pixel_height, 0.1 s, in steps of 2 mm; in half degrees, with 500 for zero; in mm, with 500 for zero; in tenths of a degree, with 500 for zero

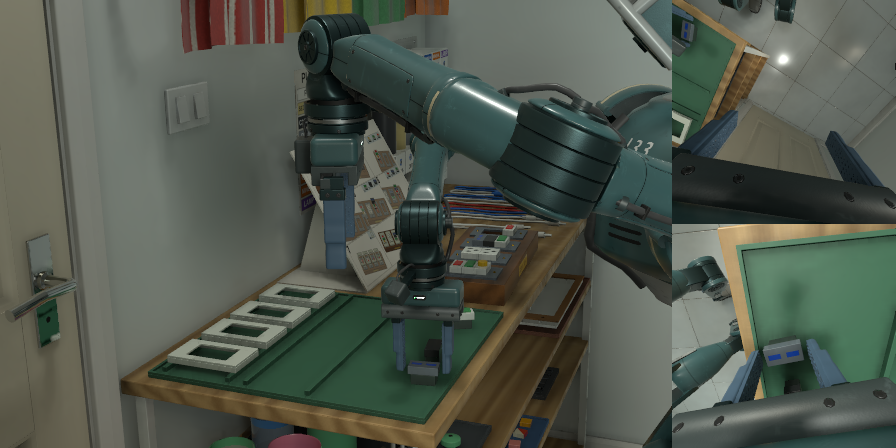R 112 539 1244, 1 100 -1, -96 2 26, 56. L -2 274 963, 0 100 0, -9 0 -100, 110. Base. Camera 1396, -1 26 97, 100 3 0

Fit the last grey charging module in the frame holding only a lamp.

R423361429500499500460 L340240561 B500500500
